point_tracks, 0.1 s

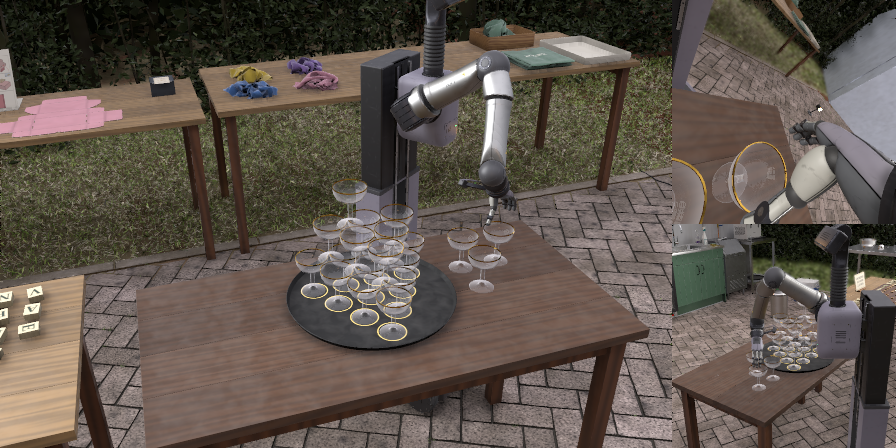R 470 -23 1902, 3 88 48, 61 -39 69, 81, tips 13 -21 97, 17 100 97, 3 100 99, -11 101 96. Base. Camera 1055, -3 -88 -48
0: (500.5, 177.6, 1.845)
1: (489.0, 222.0, 1.867)
2: (504.0, 208.6, 1.937)
3: (0.013, -0.021, 0.097)
4: (0.017, 0.100, 0.097)
5: (0.003, 0.100, 0.099)
6: (-0.011, 0.101, 0.096)
base: (0.000, 0.000, 0.000)

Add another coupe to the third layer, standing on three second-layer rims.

0: (499.7, 184.1, 1.855)
1: (488.3, 228.2, 1.878)
2: (503.2, 214.7, 1.947)
3: (0.013, -0.022, 0.097)
5: (0.003, 0.101, 0.099)
